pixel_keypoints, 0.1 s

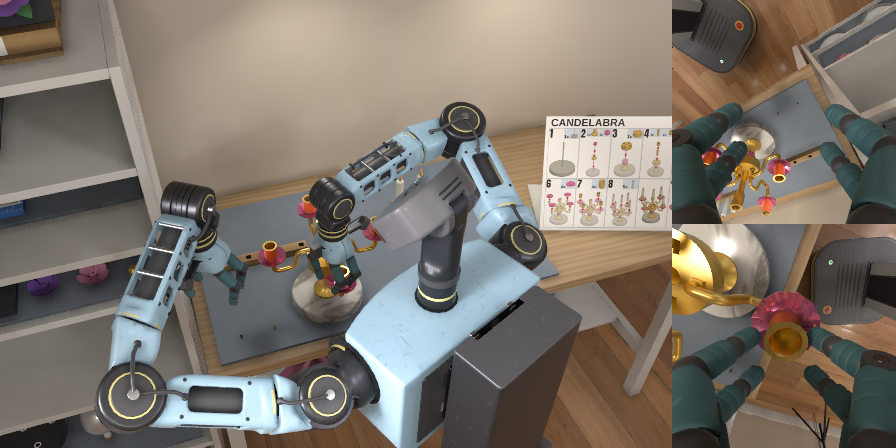R -4 112 1451, 2 72 70, 62 54 -57, 35, tips 19 -26 131, 19 26 131, -19 25 131, -19 -25 131. L -219 115 1248, 6 66 75, -97 -14 19, 65, tips 18 40 131, 19 -41 131, -19 -40 131, -19 40 131. Base. Camera 1285, -3 -73 -68

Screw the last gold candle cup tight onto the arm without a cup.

R501521497489578490514585503t500500500i500500501m500500500r500500500 L366530500356587500402598500t500500500i500499500m500500500r500500500 B500500500
